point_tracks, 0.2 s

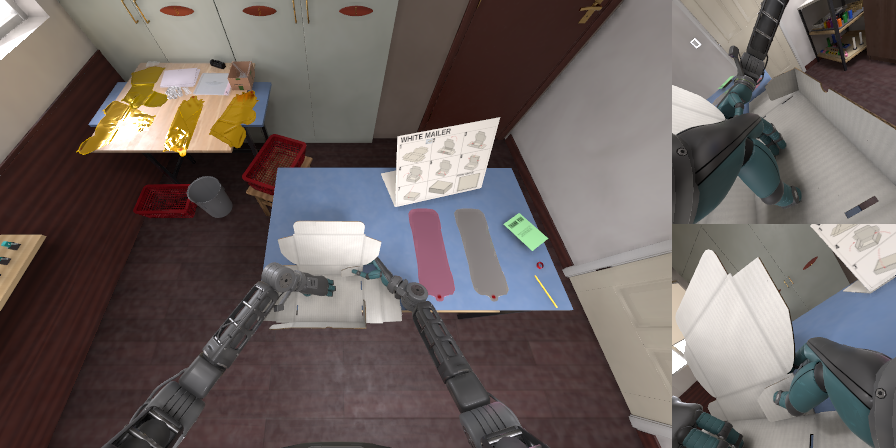R 70 165 828, -95 12 28, 2 -90 44, 2, tips 17 38 123, 22 57 124, 3 52 123, -12 50 120. L -66 251 815, -3 43 90, -100 -2 -2, 61, tips 15 -11 125, 21 -89 125, 4 -85 124, -13 -83 122. Base. Head 0 64. Camera 1639, 0 -44 -90
0: (387.0, 265.4, 0.795)
1: (354.1, 270.5, 0.823)
2: (353.9, 264.7, 0.833)
3: (0.017, 0.038, 0.123)
4: (0.022, 0.057, 0.124)
5: (0.003, 0.052, 0.123)
6: (-0.012, 0.050, 0.120)
10: (315.1, 286.2, 0.706)
11: (305.7, 291.8, 0.814)
12: (327.9, 292.0, 0.816)
13: (0.015, -0.011, 0.125)
14: (0.021, -0.089, 0.125)
15: (0.004, -0.085, 0.124)
16: (-0.013, -0.083, 0.122)
base: (0.000, 0.000, 0.000)
head: (-0.001, 1.115)

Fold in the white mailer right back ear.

0: (387.7, 266.0, 0.794)
1: (354.6, 271.2, 0.822)
2: (354.5, 265.1, 0.832)
3: (0.017, 0.035, 0.123)
4: (0.022, 0.059, 0.124)
5: (0.003, 0.054, 0.123)
6: (-0.012, 0.052, 0.120)
10: (313.4, 288.8, 0.721)
11: (305.1, 294.1, 0.827)
12: (323.1, 294.4, 0.830)
14: (0.021, -0.083, 0.126)
15: (0.004, -0.083, 0.125)
